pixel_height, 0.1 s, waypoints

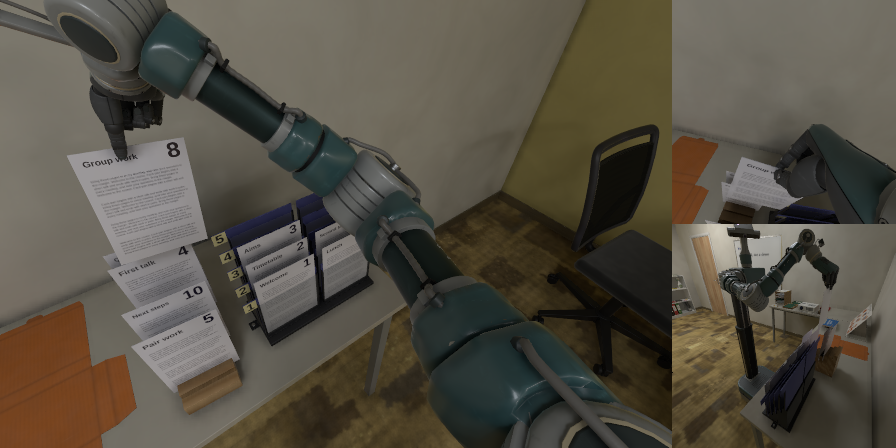R -309 230 404, -31 95 -8, -38 -5 93, 0, tips 15 40 124, 17 51 125, 6 44 65, -10 41 58, -21 40 52. Base. Camera 770, 0 69 73, 100 0 0

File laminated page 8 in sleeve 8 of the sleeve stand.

R148109580501501500500t501511496i502489496m500500498r500500500l500500500 B500500500
